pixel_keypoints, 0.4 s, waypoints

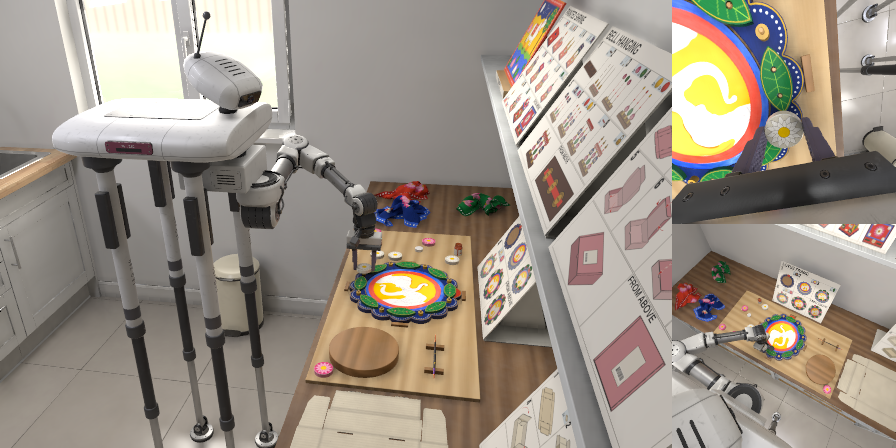R 94 140 1898, 2 90 43, -98 -6 17, 48. Base. Camera 1005, -2 -90 -43

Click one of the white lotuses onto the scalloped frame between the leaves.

R527513500536563500518560500 B500500500
